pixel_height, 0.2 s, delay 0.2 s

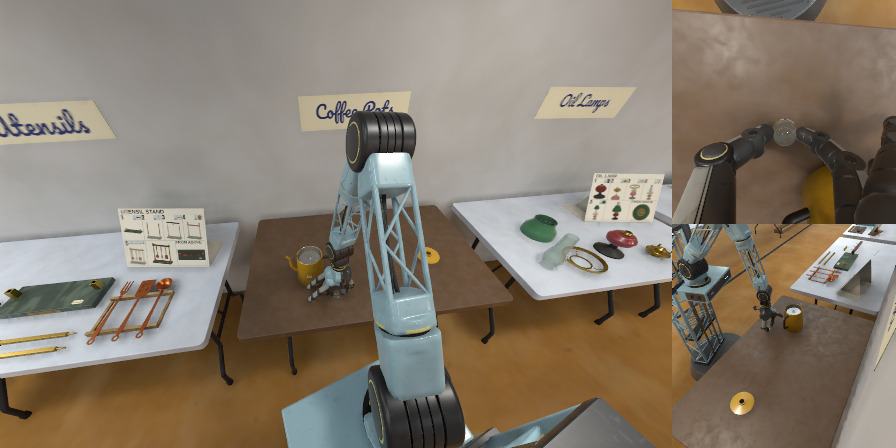R 5 881 579, -3 100 -1, -99 -3 -15, 28, tips 0 -26 176, 30 124 157, 0 25 178, -30 124 157. Camera 911, 0 64 77, 100 0 0

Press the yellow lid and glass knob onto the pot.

R336291030500500500483t500514494i500491508m500478491r500490508
